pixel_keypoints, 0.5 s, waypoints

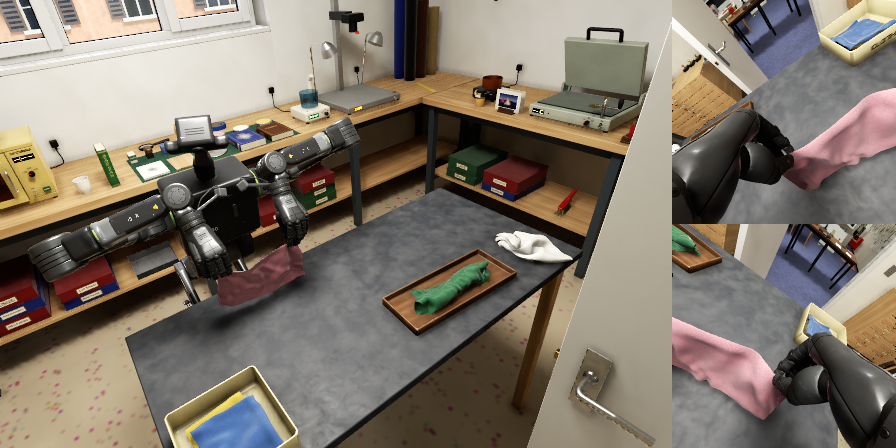R -294 125 1058, 15 79 59, 59 40 -70, 0, tips 20 46 122, 22 56 126, 5 46 122, -12 47 122, -27 49 110. L -134 52 1150, -1 87 50, -60 -40 70, 0, tips 15 -42 123, 21 -55 126, 3 -52 125, -13 -47 121, -27 -49 109. Base. Camera 823, -8 -84 -54

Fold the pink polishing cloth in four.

R372516505386566505388570505t500527485i498479491m500498498r500500500l500500500 L449469505449522505453527505t504471484i499521490m501509495r500500500l500500500 B500500500
